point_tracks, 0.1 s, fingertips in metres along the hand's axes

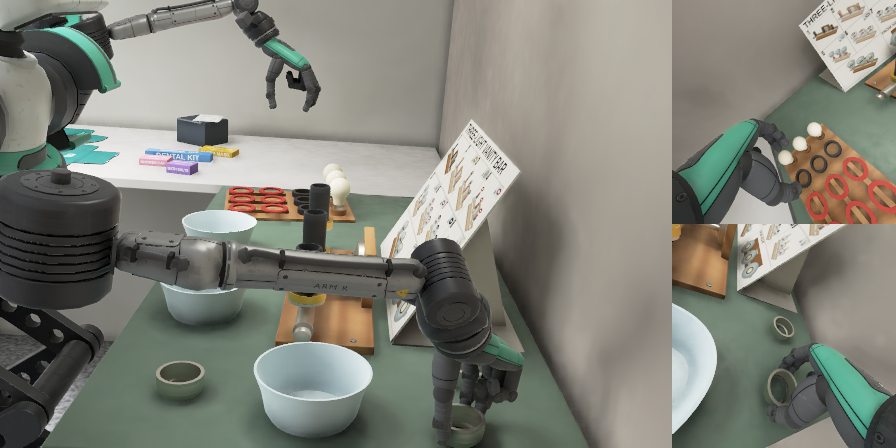R 135 213 798, -6 95 30, 59 -21 78, 50, tips 15 14 124, 24 78 125, 6 79 125, -10 40 64, -21 39 58. L -98 -255 1548, -6 95 30, -99 -8 6, 55, tips 15 -11 124, 23 -82 125, 7 -81 125, -10 -40 66, -21 -39 59. Base. Camera 457, 6 -95 -30
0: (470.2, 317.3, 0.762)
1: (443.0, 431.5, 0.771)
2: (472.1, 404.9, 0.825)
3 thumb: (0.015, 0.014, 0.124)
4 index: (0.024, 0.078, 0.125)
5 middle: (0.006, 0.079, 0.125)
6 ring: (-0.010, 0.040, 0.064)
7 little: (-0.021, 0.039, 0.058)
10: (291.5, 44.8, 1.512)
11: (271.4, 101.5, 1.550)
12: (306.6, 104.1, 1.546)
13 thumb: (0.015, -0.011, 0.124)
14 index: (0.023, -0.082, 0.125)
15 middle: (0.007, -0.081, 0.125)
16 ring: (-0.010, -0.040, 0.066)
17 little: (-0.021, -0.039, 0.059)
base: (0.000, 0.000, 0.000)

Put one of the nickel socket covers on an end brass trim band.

0: (470.5, 311.5, 0.761)
1: (446.6, 422.7, 0.775)
2: (469.4, 402.5, 0.817)
3 thumb: (0.016, 0.034, 0.121)
4 index: (0.023, 0.067, 0.124)
5 middle: (0.006, 0.069, 0.123)
6 ring: (-0.010, 0.040, 0.061)
7 little: (-0.020, 0.040, 0.056)
10: (291.5, 44.8, 1.512)
11: (271.4, 101.5, 1.550)
12: (306.7, 104.1, 1.546)
15 middle: (0.006, -0.082, 0.125)
